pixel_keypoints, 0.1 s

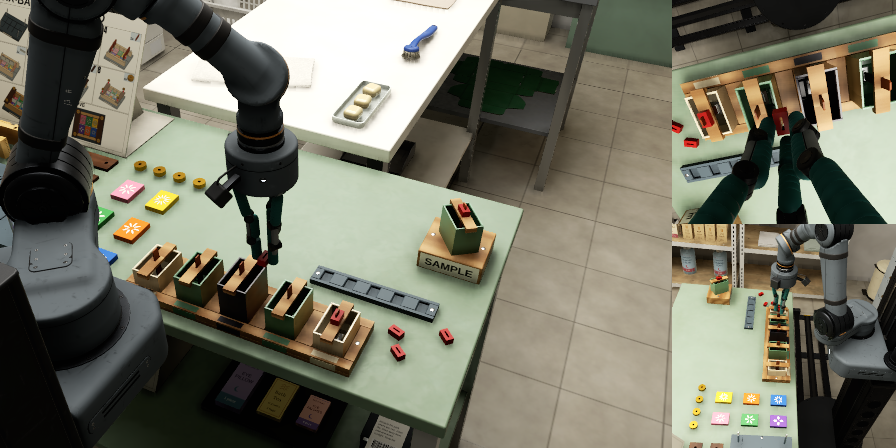R -106 41 1037, -2 78 63, -99 5 -9, 17. Base. Camera 847, 3 -77 -63

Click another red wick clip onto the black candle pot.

R407439522418530519405532521
